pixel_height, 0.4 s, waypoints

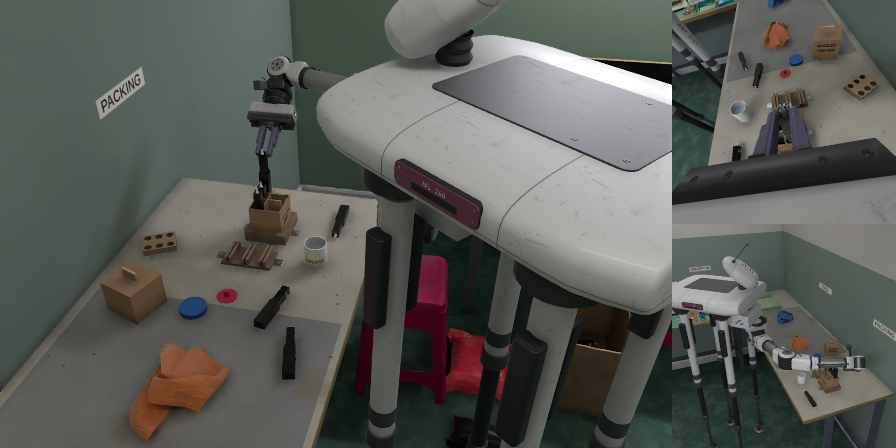R -184 708 1319, -18 57 -80, -98 0 22, 16. Base. Camera 915, -1 57 82, 100 2 0

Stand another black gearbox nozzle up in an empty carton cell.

R263152203500500500484 B499499500
